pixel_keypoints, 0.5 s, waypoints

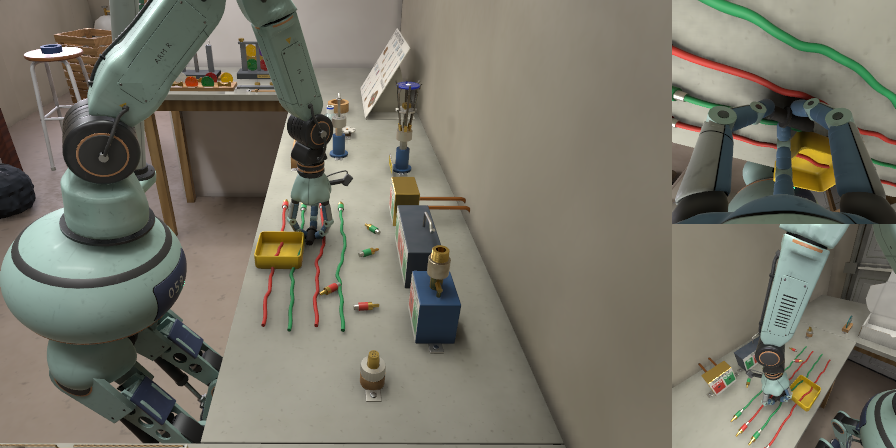R -56 15 1134, -1 85 52, -10 52 -85, 22, tips 0 -21 146, 15 9 146, -17 9 146. Camera 618, 0 -86 -52

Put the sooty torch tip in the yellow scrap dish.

R474416482477483478475492489t500504498i496496498m504497498
